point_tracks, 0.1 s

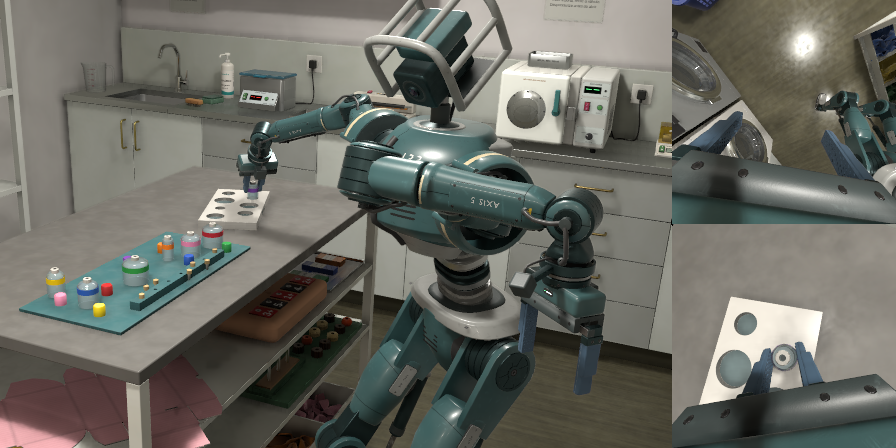R -248 -109 2340, -22 66 72, 93 -9 36, 32. L 292 187 1058, -4 95 32, -39 -31 87, 110. Base. Camera 706, 4 -95 -32
0: (257.6, 157.3, 2.254)
1: (243.3, 187.0, 2.331)
2: (260.0, 185.7, 2.350)
10: (563.8, 279.5, 1.020)
11: (523.4, 340.8, 1.114)
12: (584.2, 385.5, 1.001)
base: (0.000, 0.000, 0.000)

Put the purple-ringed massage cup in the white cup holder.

0: (257.6, 157.2, 2.254)
1: (240.9, 187.1, 2.328)
2: (262.5, 185.5, 2.352)
